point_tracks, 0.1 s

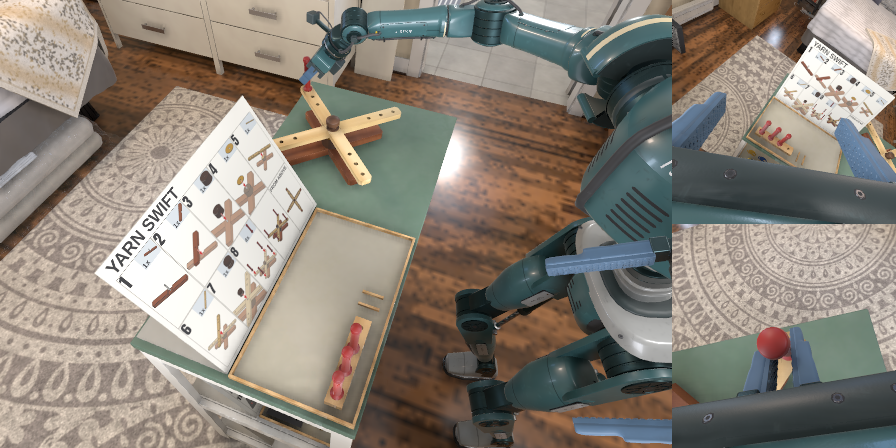R -78 -388 1128, -58 28 77, 37 -75 55, 14. L 187 90 331, -87 18 46, 4 -91 42, 110. Base. Camera 777, 2 -60 -80
0: (331.4, 48.9, 1.036)
1: (302.9, 79.6, 1.118)
2: (308.0, 72.5, 1.137)
10: (785.1, 329.2, 0.276)
11: (560.2, 259.8, 0.359)
12: (593.5, 431.8, 0.304)
base: (0.000, 0.000, 0.000)

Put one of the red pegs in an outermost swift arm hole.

0: (331.3, 48.8, 1.036)
1: (301.4, 81.5, 1.113)
2: (309.4, 70.6, 1.142)
